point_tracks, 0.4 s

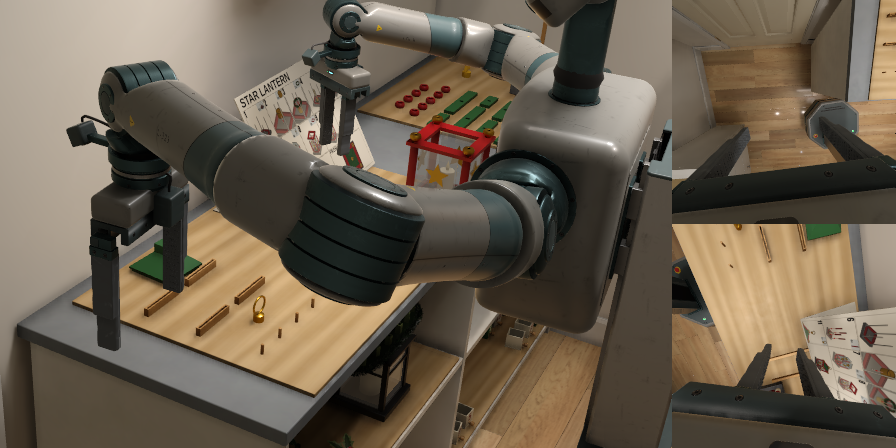R -3 -158 2112, -8 88 47, -61 -41 68, 46. L -222 97 1234, -8 88 46, 38 -40 83, 128. Base. Camera 1068, 8 -88 -47
0: (338.1, 85.1, 2.056)
1: (343.8, 148.6, 2.090)
2: (323.2, 136.5, 2.134)
10: (140.9, 214.6, 1.178)
11: (174.3, 278.3, 1.296)
12: (105.7, 338.9, 1.173)
base: (0.000, 0.000, 0.000)

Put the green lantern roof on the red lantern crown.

0: (280.9, 107.6, 1.992)
1: (290.7, 171.9, 2.030)
2: (264.6, 160.9, 2.065)
10: (140.8, 214.7, 1.178)
11: (174.2, 278.4, 1.295)
12: (105.7, 339.0, 1.172)
